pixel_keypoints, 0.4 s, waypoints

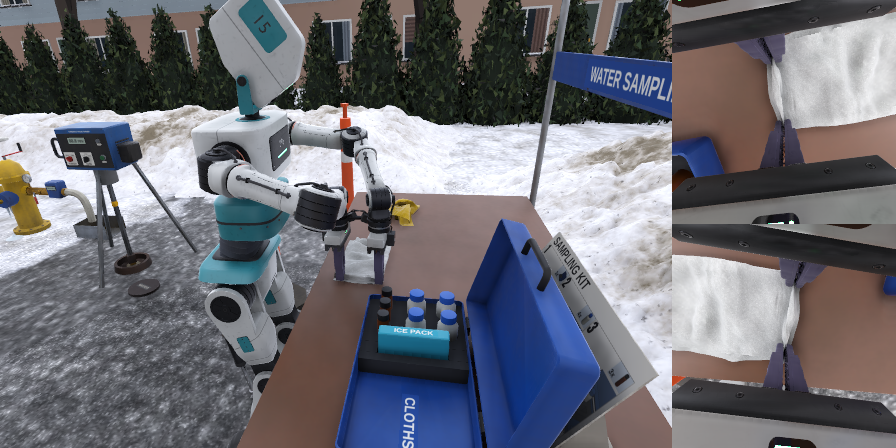R 14 159 1222, 6 91 42, -26 42 -87, 5. L 131 166 1192, 4 91 41, 26 -40 88, 4. Base. Camera 667, -5 -91 -42

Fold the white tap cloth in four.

R501511497503561495503565501 L543515501543565501542571501 B500500500
